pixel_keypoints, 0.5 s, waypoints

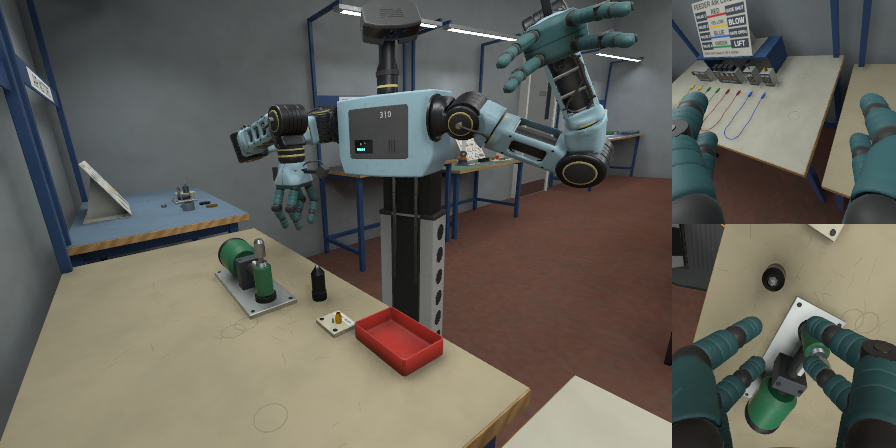R -89 -10 762, 6 96 28, -47 27 -84, 32, tips 19 -24 131, 19 24 131, -19 24 131, -19 -24 131. L 302 -232 441, -38 58 -72, -79 19 58, 112, tips 19 66 131, 19 -66 131, -19 -66 131, -19 66 131. Base. Camera 399, -6 -96 -27

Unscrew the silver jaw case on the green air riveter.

R431417506449493475425495539t500500500i500500500m500500500r500500500 L714219500668275500785202500 B500500500
